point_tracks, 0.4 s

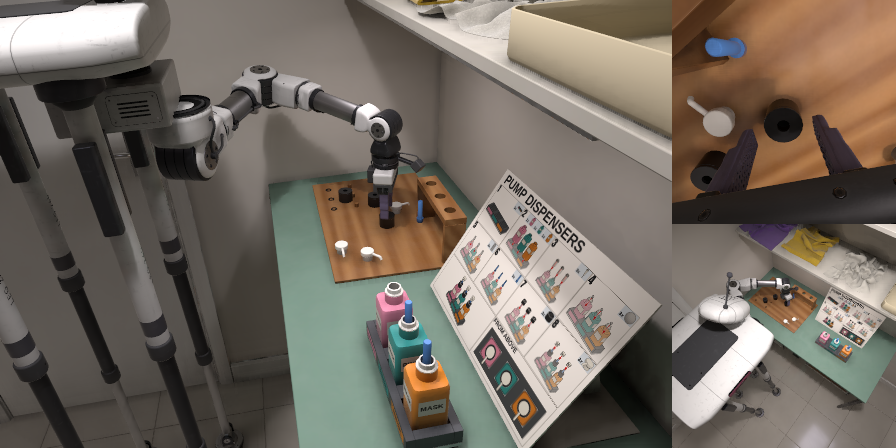R 131 -42 1300, 6 86 51, -23 51 -83, 57. Base. Camera 703, -6 -85 -52
0: (384.8, 164.6, 1.238)
1: (387.6, 199.8, 1.332)
2: (383.2, 214.3, 1.268)
base: (0.000, 0.000, 0.000)

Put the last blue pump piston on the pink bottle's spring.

0: (384.9, 174.2, 1.251)
1: (387.7, 208.5, 1.345)
2: (383.3, 223.2, 1.281)
